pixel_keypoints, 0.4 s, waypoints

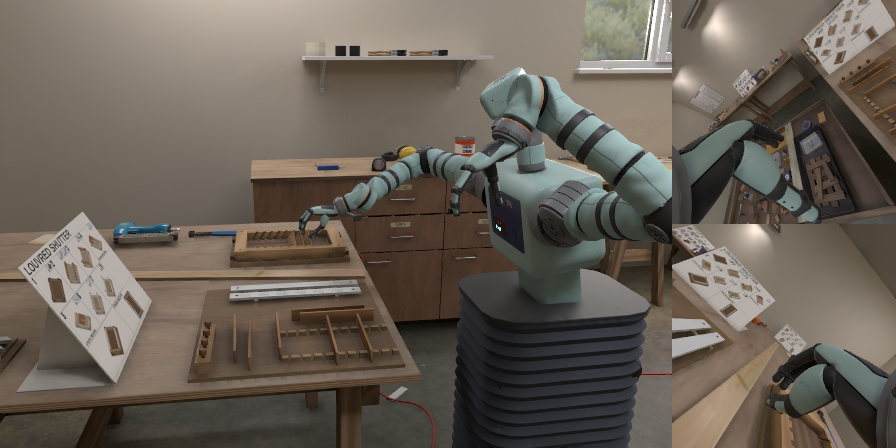R -87 28 1750, -50 85 16, -86 -46 -22, 14, tips 13 26 104, 20 53 106, 6 53 105. L 242 -33 979, 1 96 28, 89 -13 44, 81, tips 13 10 103, 18 -89 104, 3 -90 105. Base. Camera 1441, 0 -96 -28

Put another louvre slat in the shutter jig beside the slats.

R490478404483540409468533408t500500500 L643366499661465500616476500 B500500500
